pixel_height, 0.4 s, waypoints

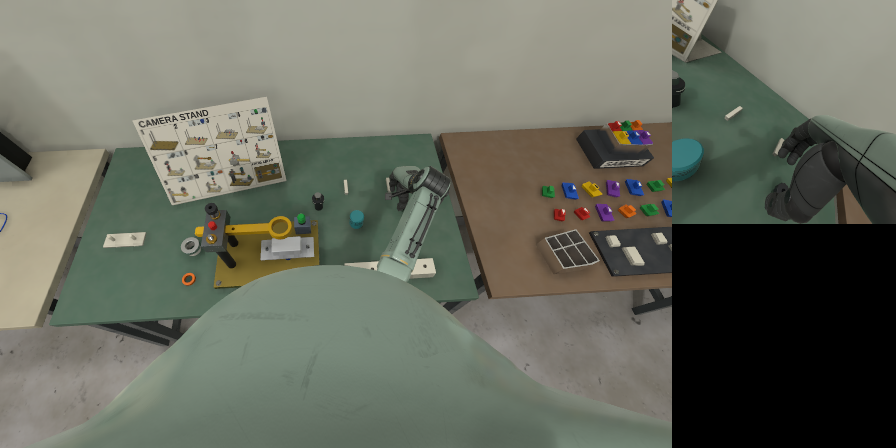R 205 843 573, 0 100 -1, -8 1 100, 56, tips 19 19 149, 30 94 149, 8 94 149, -13 48 79. Base. Camera 942, 0 87 49, 100 0 0

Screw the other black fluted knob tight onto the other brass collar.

R408197080500502499501t500500500i500500500m500500500r500500499
